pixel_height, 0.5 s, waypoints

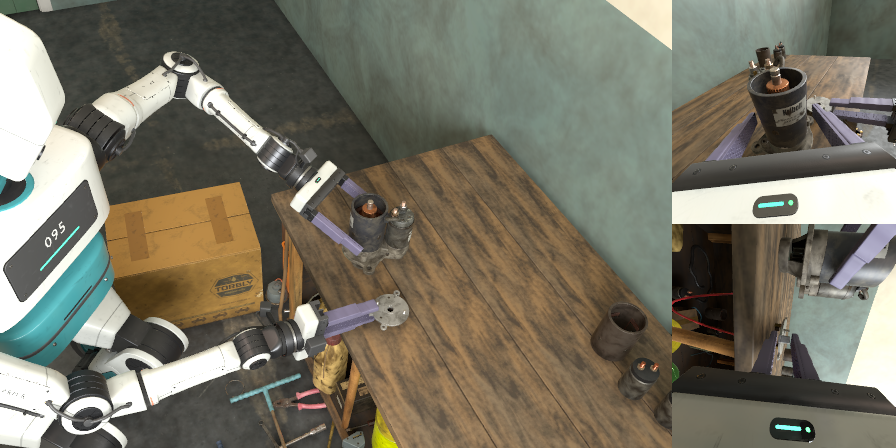R 125 1111 761, 88 14 45, 14 -99 3, 26. L 124 1038 915, 79 37 -48, -52 0 -86, 103. Camera 1141, 4 74 67, 100 -5 0

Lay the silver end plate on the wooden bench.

R358314034500500501500 L360223111501500501501
